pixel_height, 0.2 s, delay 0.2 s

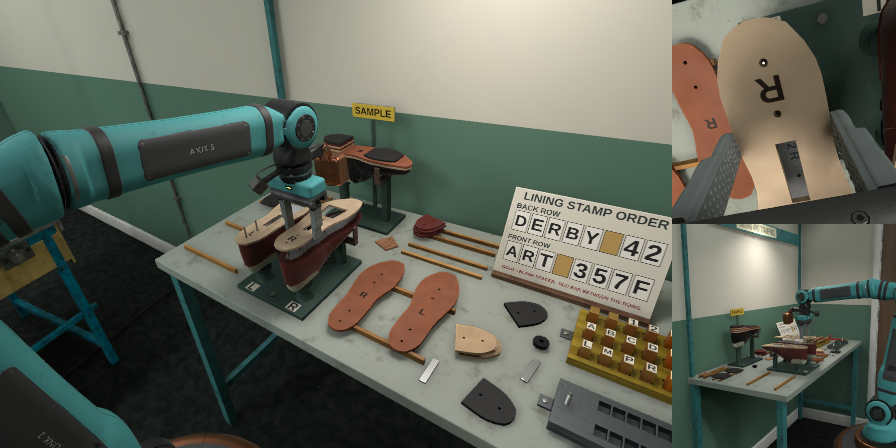R -101 430 691, 0 100 0, -81 0 59, 66. Camera 611, -4 52 85, 100 7 0

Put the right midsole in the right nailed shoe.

R302233168500500500488
